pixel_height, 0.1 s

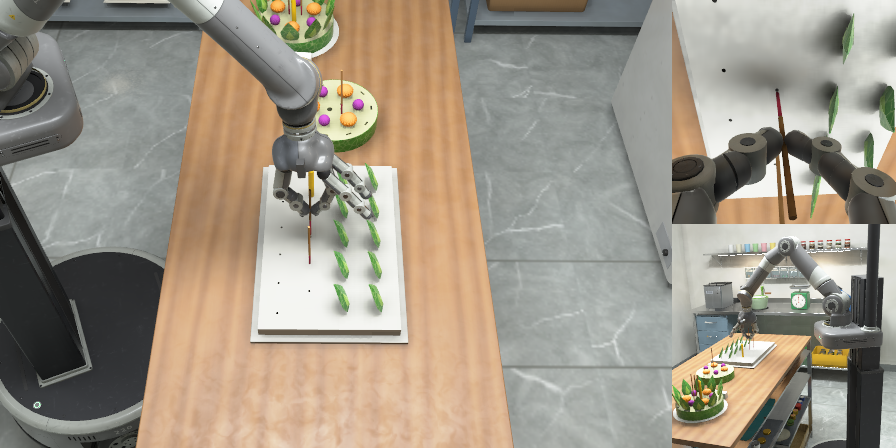R -34 1160 919, 9 98 -19, 100 -9 -1, 0, tips 0 -13 175, 30 109 169, 0 10 177, -30 111 168. Base. Camera 1293, 1 80 60, 100 -1 0

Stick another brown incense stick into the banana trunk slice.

R309202140500500500500t500507496i500492505m500487495r500494503
